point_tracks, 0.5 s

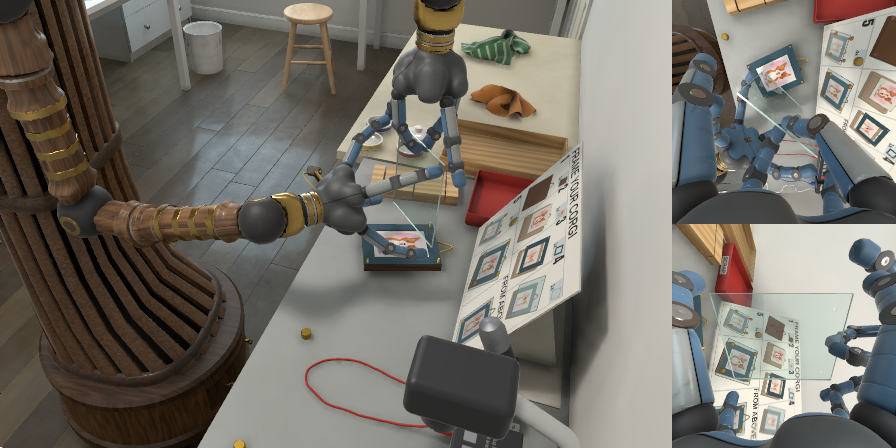R 132 -71 1067, 92 -23 33, 31 -13 -94, 195, tips 0 -129 166, 129 0 166, 0 128 166, -128 0 166. L 153 -143 1020, -1 78 63, 92 -24 31, 0, tips 0 8 178, 121 0 175, 0 -9 178, -124 0 174. Base. Camera 822, 2 -77 -63
0: (347.2, 199.0, 1.028)
1: (383.3, 195.7, 1.169)
2: (432.3, 172.8, 0.966)
3: (0.000, -0.129, 0.166)
4: (0.129, 0.000, 0.166)
5: (0.000, 0.128, 0.166)
6: (-0.128, 0.000, 0.166)
10: (428.5, 80.8, 0.945)
11: (425.4, 142.2, 1.023)
12: (415.7, 144.4, 1.017)
13: (0.000, 0.008, 0.178)
14: (0.121, 0.000, 0.175)
15: (0.000, -0.009, 0.178)
16: (-0.124, 0.000, 0.174)
base: (0.000, 0.000, 0.000)

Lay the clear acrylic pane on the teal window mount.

0: (360.9, 195.7, 1.038)
1: (395.2, 192.6, 1.179)
2: (445.9, 169.5, 0.975)
3: (0.000, -0.118, 0.174)
4: (0.120, 0.000, 0.173)
5: (0.000, 0.119, 0.173)
6: (-0.119, 0.000, 0.173)
10: (428.5, 80.6, 0.944)
11: (425.5, 142.1, 1.023)
12: (415.7, 144.2, 1.017)
13: (0.000, -0.005, 0.170)
15: (0.000, 0.009, 0.167)
16: (-0.129, 0.000, 0.171)
